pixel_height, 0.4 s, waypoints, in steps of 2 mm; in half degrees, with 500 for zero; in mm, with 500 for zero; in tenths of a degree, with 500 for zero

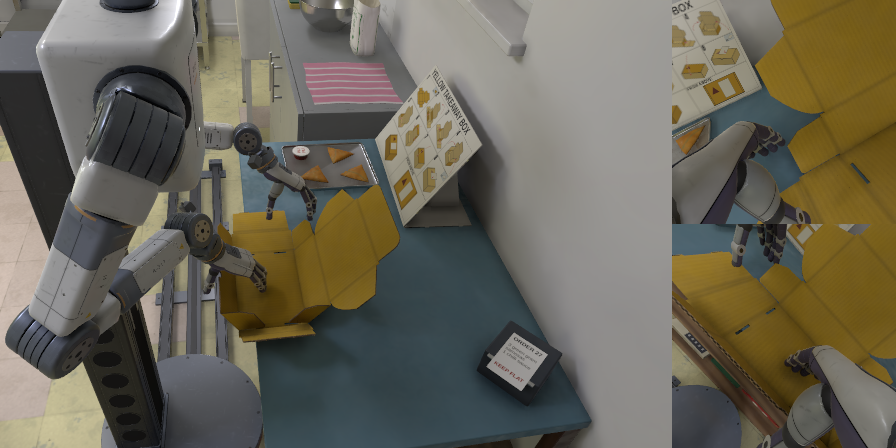R -159 938 819, -10 99 -5, 91 11 39, 96, tips 15 -12 123, 21 106 124, 4 106 125, -13 107 122, -27 103 103. L -46 917 1047, 3 95 -31, -100 0 -10, 88, tips 15 5 124, 21 -99 125, 4 -98 125, -13 -99 121, -27 -98 105. Base. Camera 1761, 5 67 74, 100 -8 0

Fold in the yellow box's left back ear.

R232287407498500505500t501501500i500499500m500513499r500499500l499501499 L274223421500500500501t500500500m500500500r500500500l500500500 B500500500
